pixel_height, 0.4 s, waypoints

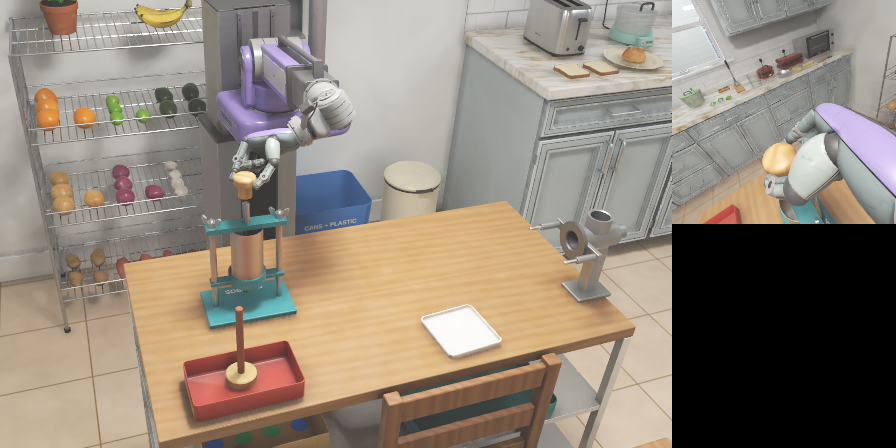R -147 719 1236, -35 60 -72, -90 0 44, 19, tips 15 18 122, 14 72 123, 7 33 70, -8 29 65, -17 31 57. Base. Camera 1039, 3 55 83, 100 -5 0

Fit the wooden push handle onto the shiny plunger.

R243182311500499500485t502520495i503480496m500500500r500500499l500500501 B500500500
